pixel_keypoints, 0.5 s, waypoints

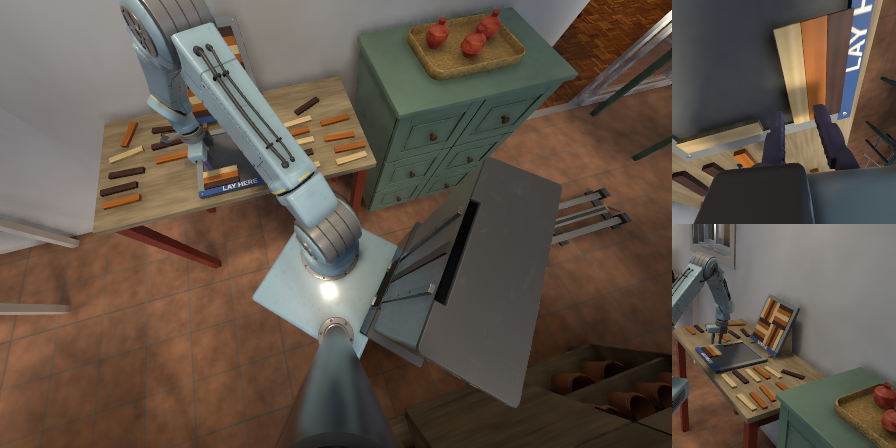R -426 -218 756, 4 51 86, 28 82 -50, 30. Camera 685, 0 -37 -93

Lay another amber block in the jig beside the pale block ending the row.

R309337495338374500338390506
